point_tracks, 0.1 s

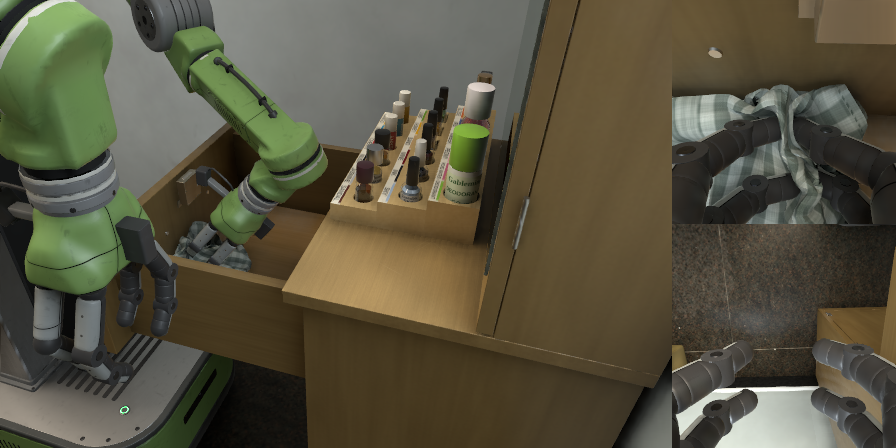R -187 101 465, -1 82 57, 30 -54 78, 37, tips 19 -27 147, 18 27 147, -18 26 147, -18 -27 146. L -212 47 864, -61 56 56, 28 -51 81, 2, tips 19 10 145, 18 -8 144, -18 4 136, -18 21 144. Base. Camera 564, 1 -82 -57
0: (86.7, 227.1, 0.397)
1: (100.9, 362.9, 0.443)
2: (141.3, 316.1, 0.488)
3: (0.019, -0.027, 0.147)
4: (0.018, 0.027, 0.147)
5: (-0.018, 0.026, 0.147)
6: (-0.018, -0.027, 0.146)
10: (242.9, 209.7, 0.797)
11: (208.0, 248.0, 0.873)
12: (201.7, 255.3, 0.856)
13: (0.019, 0.010, 0.145)
14: (0.018, -0.008, 0.144)
15: (-0.018, 0.004, 0.136)
16: (-0.018, 0.021, 0.144)
base: (0.000, 0.000, 0.000)

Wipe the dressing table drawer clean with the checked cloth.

0: (87.8, 228.7, 0.396)
1: (101.9, 364.2, 0.443)
2: (142.3, 317.1, 0.488)
5: (-0.018, 0.026, 0.146)
10: (231.5, 227.4, 0.785)
11: (188.7, 271.1, 0.843)
12: (182.8, 276.8, 0.824)
13: (0.018, -0.018, 0.127)
14: (0.018, 0.030, 0.117)
15: (-0.018, 0.022, 0.125)
16: (-0.018, -0.026, 0.117)
